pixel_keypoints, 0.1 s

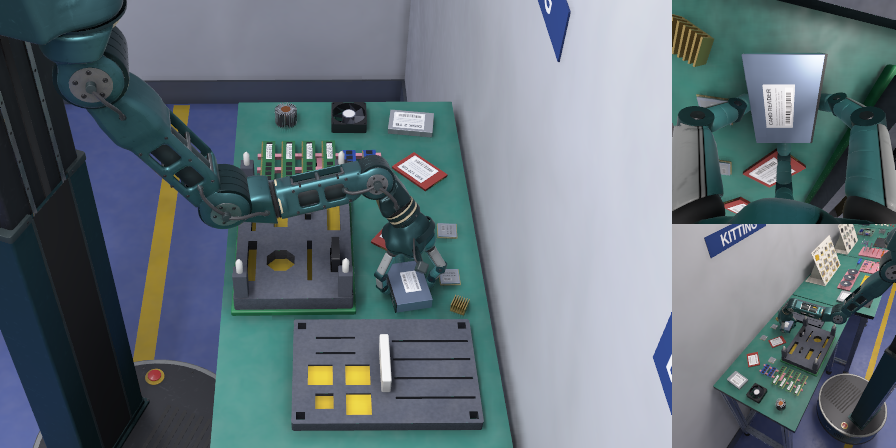R 131 98 1776, -1 71 71, -95 -24 22, 69, tips 0 -47 152, 41 24 152, -30 17 150. Base. Camera 1351, 1 -70 -71

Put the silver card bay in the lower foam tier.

R572500493587573494549559493t500514497i484490496m505497499 B500500500
